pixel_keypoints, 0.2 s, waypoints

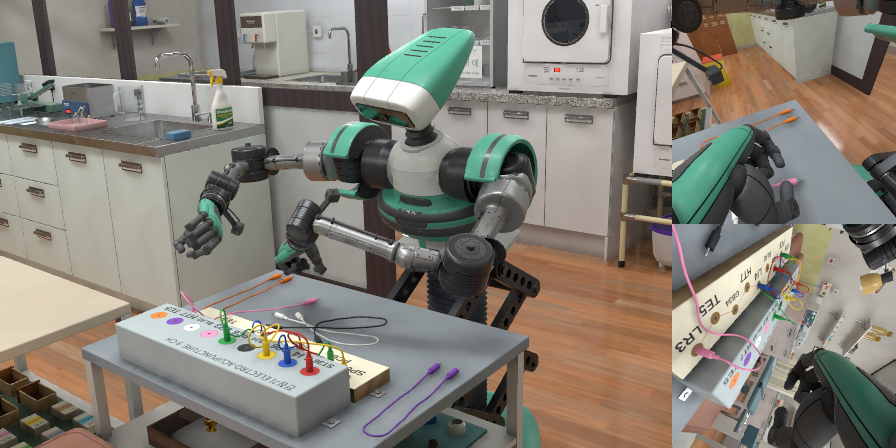R -320 63 1620, -69 60 -40, 62 20 -76, 12, tips 17 28 106, 18 66 107, 7 43 74, -10 40 66, -21 39 59. L -51 106 1745, 40 73 56, 69 16 -70, 8, tips 17 -30 106, 18 -63 108, 7 -44 75, -10 -40 66, -22 -39 59. Base. Camera 676, -5 -96 -28

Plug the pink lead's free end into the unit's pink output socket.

R388492500341541501350548498t500500500i501501500m500500499r500500499l500500500 L447537518479595514469589518t500500500i500500500m500500500r500500500l500500500 B500500500
